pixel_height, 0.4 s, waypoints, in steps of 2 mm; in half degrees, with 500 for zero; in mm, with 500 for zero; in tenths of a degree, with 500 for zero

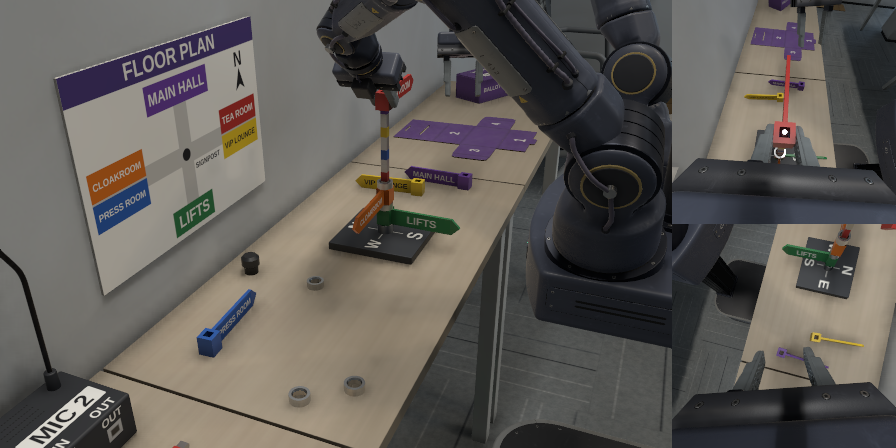R 257 401 1436, -4 92 -38, -99 0 11, 52. L 74 346 1201, 30 71 64, 90 0 -43, 25. Base. Camera 1381, -2 44 90, 100 4 0

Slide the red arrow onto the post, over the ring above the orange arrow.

R462090490 L384146471500500500475 B500500500
